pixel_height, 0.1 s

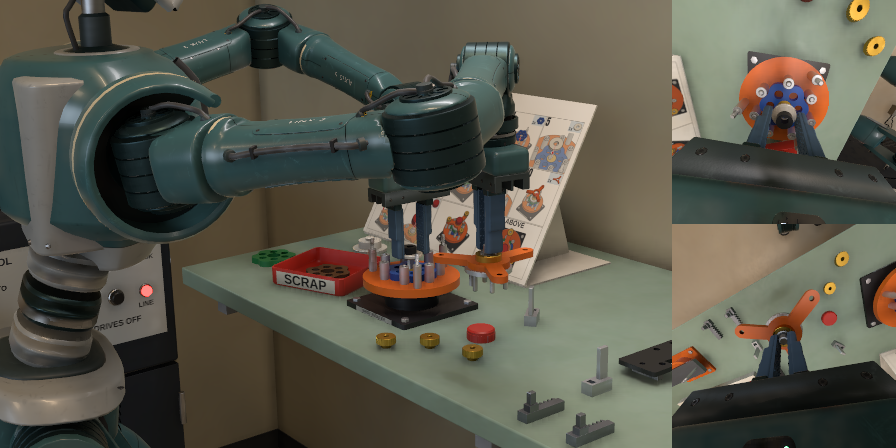R 172 380 1303, 1 100 0, -37 0 93, 11. L 92 462 1564, 1 100 0, -87 1 -50, 33. Base. Camera 554, -1 26 97, 100 4 0

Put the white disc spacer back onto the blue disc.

R488239175500500500489 L410247091500499500490 B500500500
